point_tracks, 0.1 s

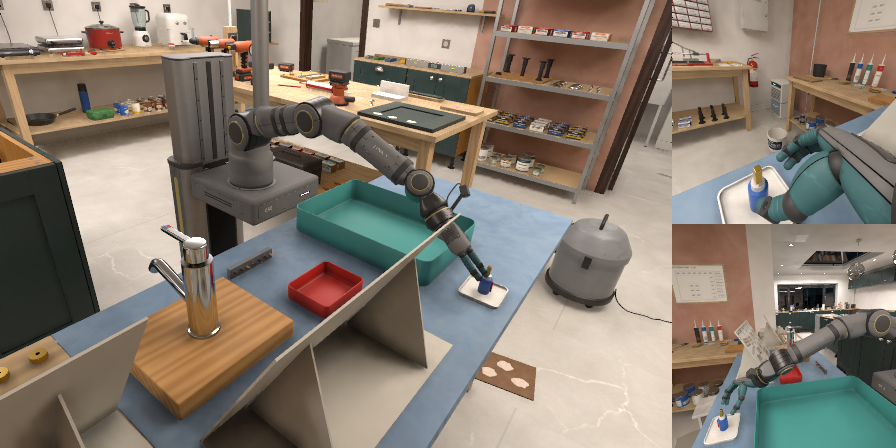R 306 93 910, 61 71 35, -4 47 -88, 43, tips 13 12 105, 20 68 105, 5 67 105. Base. Camera 560, 6 -88 -47
0: (448.3, 226.6, 0.867)
1: (473.1, 258.1, 0.937)
2: (480.7, 274.5, 0.882)
3: (0.013, 0.012, 0.105)
4: (0.020, 0.068, 0.105)
5: (0.005, 0.067, 0.105)
base: (0.000, 0.000, 0.000)

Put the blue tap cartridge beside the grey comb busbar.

0: (455.0, 236.3, 0.878)
1: (479.1, 266.7, 0.948)
2: (487.0, 283.5, 0.892)
3: (0.013, 0.011, 0.105)
4: (0.020, 0.068, 0.106)
